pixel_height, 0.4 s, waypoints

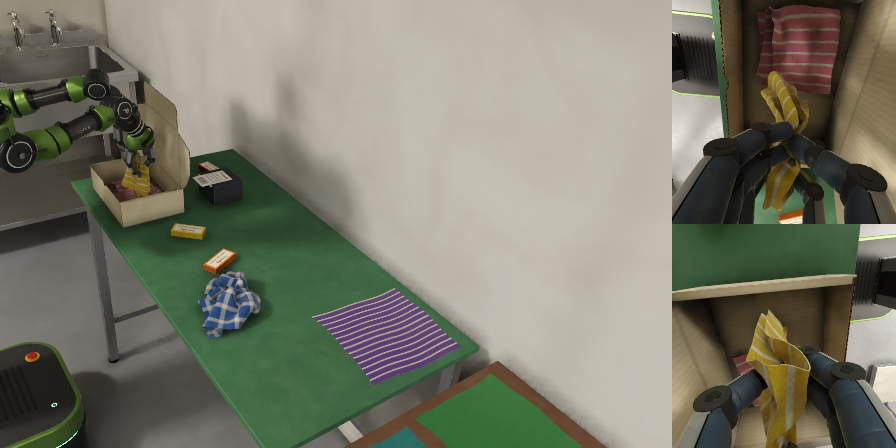R -551 918 1742, -11 99 6, -80 -6 -59, 0, tips 0 -7 146, 12 4 147, -12 4 148. L -589 875 1797, 7 99 -8, 80 -1 60, 0, tips 0 12 143, 12 -1 145, -12 0 146. Base. Camera 1071, 4 52 85, 100 -9 0

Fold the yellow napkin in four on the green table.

R135152215503500495500t500530481i500477487m500474485 L123133257500500501501t500476486i500518490m500522487 B500500500
